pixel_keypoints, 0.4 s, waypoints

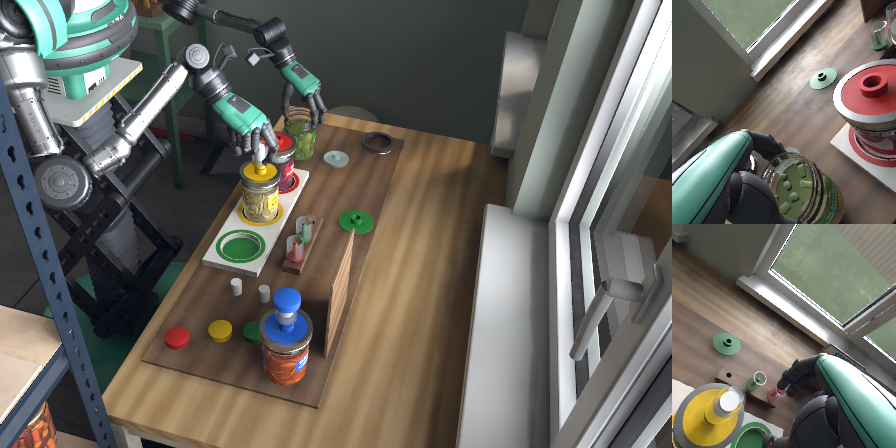R -171 -144 1272, -2 77 64, 93 26 -27, 52, tips 15 14 124, 24 80 125, 7 80 125, -10 41 62, -21 39 56. L -91 -273 1587, -7 76 65, -87 -37 34, 74, tips 15 -3 125, 24 -92 126, 6 -92 125, -10 -40 61, -21 -40 55. Base. Camera 963, 7 -75 -65

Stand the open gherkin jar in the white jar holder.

R403386470394451479421475464t500499500i500501500m500500500r500500504l500500503 L465250473452310473477324475t502469497i499516500m500513499r500499496l500499497 B500500500
